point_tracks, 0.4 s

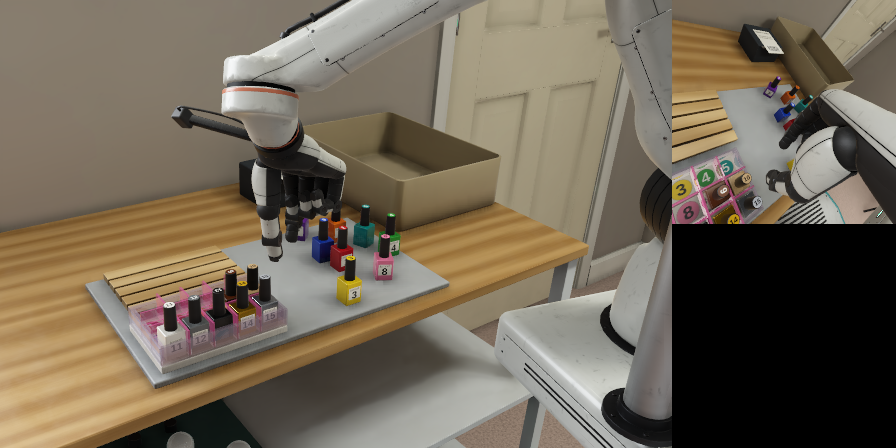R -77 22 1033, -6 90 43, 34 -39 86, 22, tips 21 36 177, 22 98 179, 9 62 104, -14 57 91, -31 56 84. Camera 593, 4 -90 -43
0: (285.6, 161.4, 0.981)
1: (277.2, 243.6, 1.015)
2: (288.8, 232.0, 1.051)
3: (0.021, 0.036, 0.177)
4: (0.022, 0.098, 0.179)
5: (0.009, 0.062, 0.104)
6: (-0.014, 0.057, 0.091)
7: (-0.031, 0.056, 0.084)

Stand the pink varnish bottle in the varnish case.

0: (339.5, 150.7, 1.030)
1: (328.4, 229.0, 1.065)
2: (341.7, 219.6, 1.098)
3: (0.022, 0.036, 0.177)
4: (0.021, 0.097, 0.178)
5: (0.009, 0.062, 0.105)
6: (-0.014, 0.057, 0.094)
7: (-0.030, 0.055, 0.084)
